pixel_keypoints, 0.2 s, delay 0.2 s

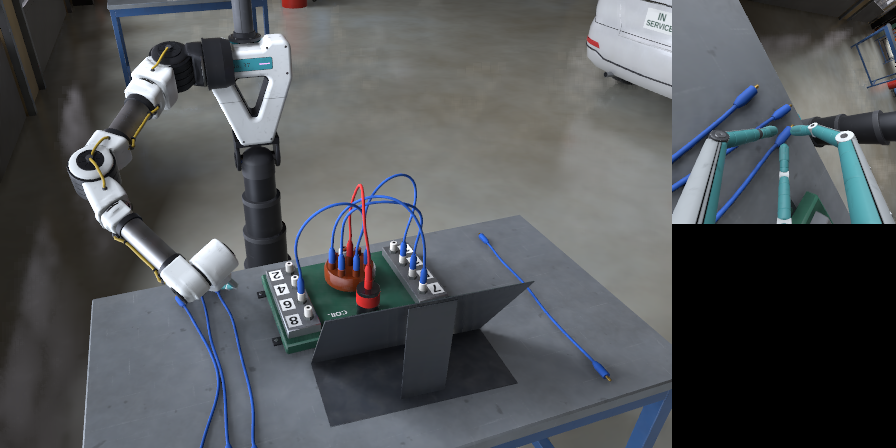R -323 155 1418, -24 26 93, 67 -65 36, 23, tips 0 -18 199, 16 9 199, -16 10 199. Base. Camera 935, -1 -84 -54

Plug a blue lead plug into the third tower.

R386583519376602517385587516t500504500i497499500m503497500 B500500500
